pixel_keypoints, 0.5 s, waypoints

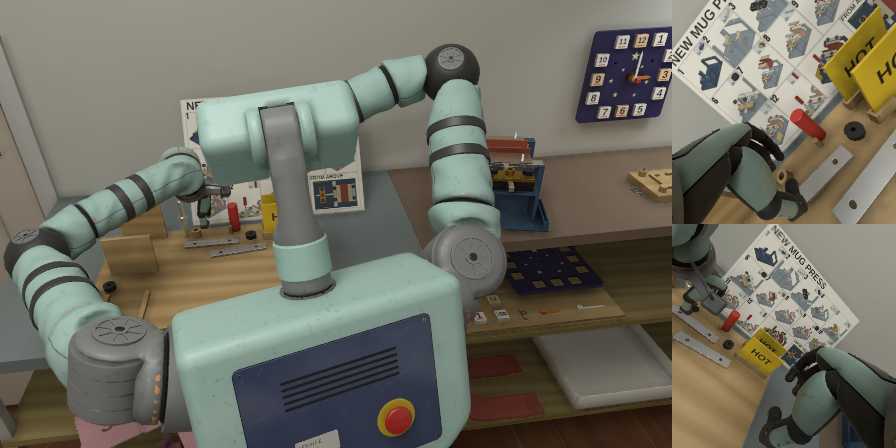R -95 -44 1019, 3 84 54, 5 -54 84, 22, tips 13 15 90, 14 63 91, 5 37 62. L -284 -5 1168, 3 84 54, 11 54 -84, 16, tips 14 -19 90, 14 -58 91, 5 -37 62. Base. Camera 688, -3 -84 -54

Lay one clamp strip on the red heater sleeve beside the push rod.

R445380500449474498452456502t501500500i500500500m500500500 L367461530376538527377522530t500500500i500498500m500500501 B500500500
